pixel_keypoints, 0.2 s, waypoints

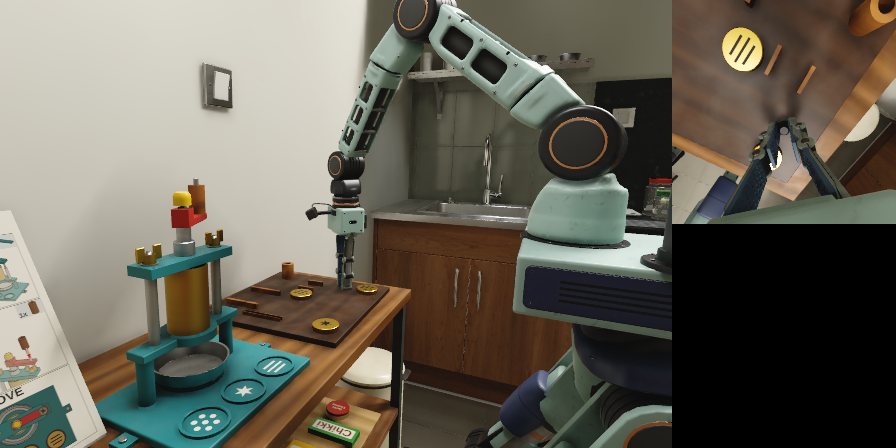R 21 138 1002, -1 99 17, -35 -16 92, 17. Base. Camera 339, 1 -99 -17

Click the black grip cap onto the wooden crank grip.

R507499492508573500505569485 B500500500
